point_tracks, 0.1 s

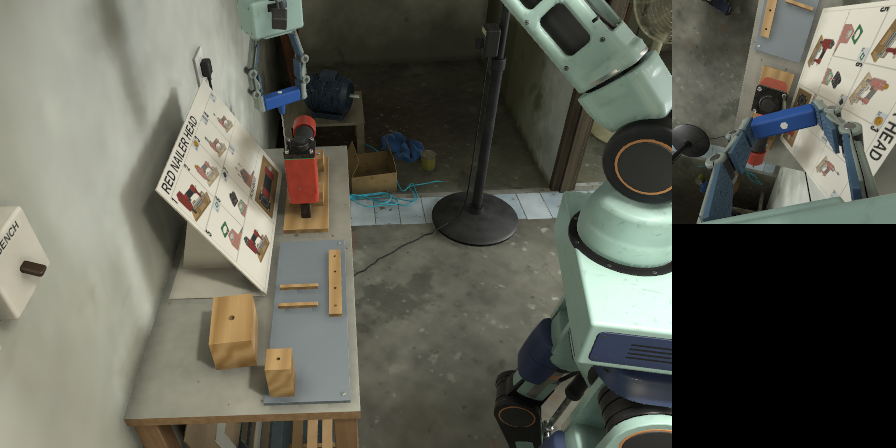R -105 -243 1022, 4 77 64, -85 37 -38, 75. Base. Camera 783, -4 -77 -64
0: (271.5, 29.3, 0.945)
1: (301.1, 86.0, 1.040)
2: (256.3, 100.2, 1.004)
base: (0.000, 0.000, 0.000)

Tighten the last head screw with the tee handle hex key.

0: (271.1, 32.3, 0.948)
1: (301.5, 94.1, 1.026)
2: (256.2, 97.2, 1.024)
